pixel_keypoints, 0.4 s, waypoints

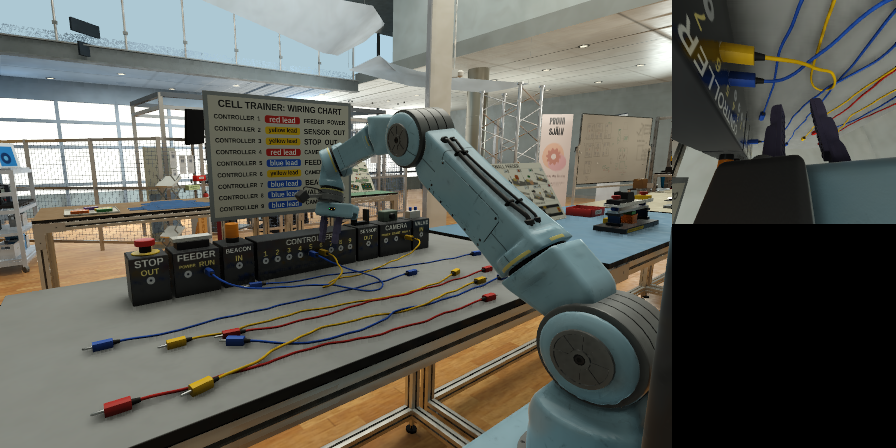R -29 33 948, -15 98 -9, 84 8 -54, 27. Base. Camera 293, -1 -99 -17

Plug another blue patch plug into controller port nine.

R470468462444531460453537445
